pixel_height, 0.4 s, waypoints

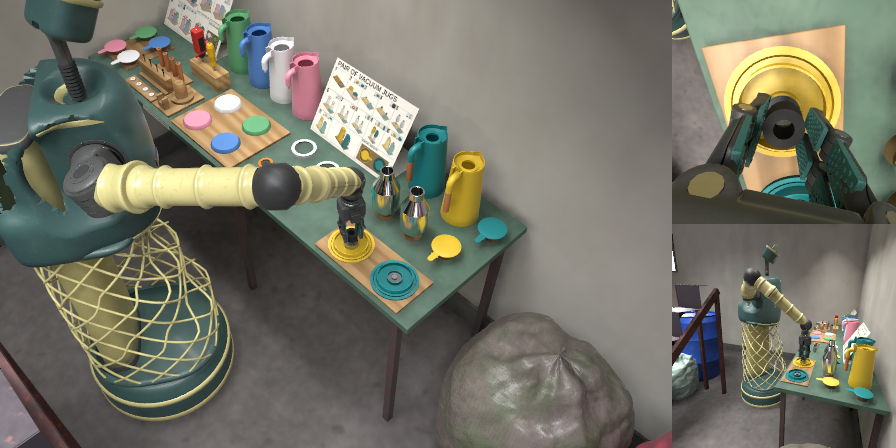R 26 1589 1375, 1 100 0, 95 -1 31, 40. Base. Camera 1665, -1 75 66, 100 1 0

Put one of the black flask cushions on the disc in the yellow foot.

R350236053500500500497 B500500500
